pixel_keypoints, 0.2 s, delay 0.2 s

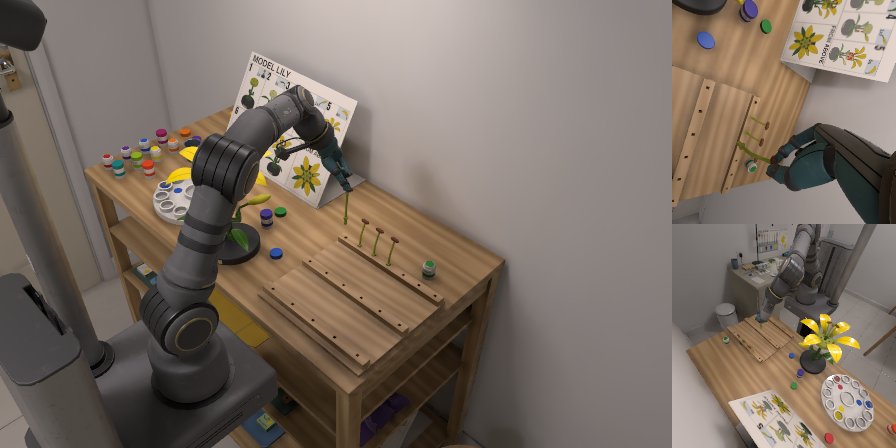R 29 -81 1316, 53 85 2, 20 -14 97, 0, tips 19 35 104, 19 52 106, 5 28 64. Base. Camera 1022, 0 -77 -64

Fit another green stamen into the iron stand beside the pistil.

R421324464462386483461386483t500507497i499494498m500500500 B500500500
